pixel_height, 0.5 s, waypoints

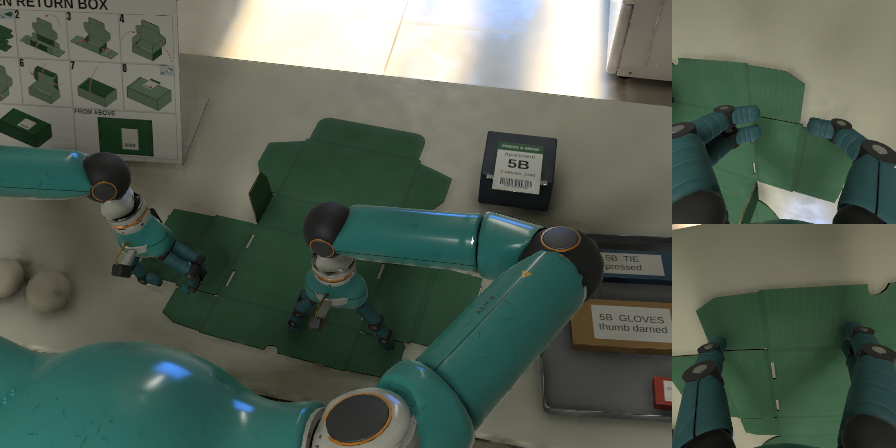R -54 1037 702, 1 100 0, -95 1 32, 126, tips 0 -75 146, 12 74 147, -12 74 146. L -317 1025 791, 24 97 -9, -91 26 31, 46, tips 0 32 130, 12 -31 131, -12 -31 131. Base. Camera 1061, -4 75 66, 100 6 0

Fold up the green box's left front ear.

R341341000499500500500t500500500i500500500m500500500 L178296005500500500501t500501500i500500500m500500500 B500500500
